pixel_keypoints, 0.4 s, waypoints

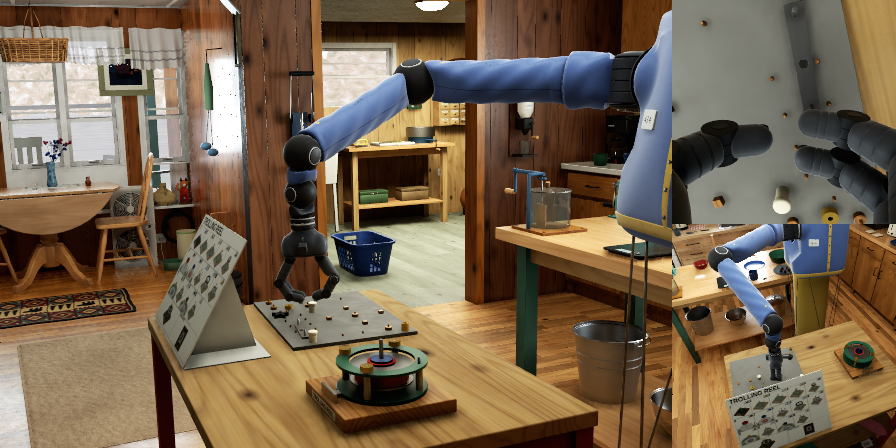R -66 185 1825, 7 99 15, -100 6 7, 17, tips 0 -20 159, 15 19 160, -15 19 160. Base. Camera 1396, -3 -99 -17

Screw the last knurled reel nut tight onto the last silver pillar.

R446538577455604576445605577i500499500m500500500 B500500500
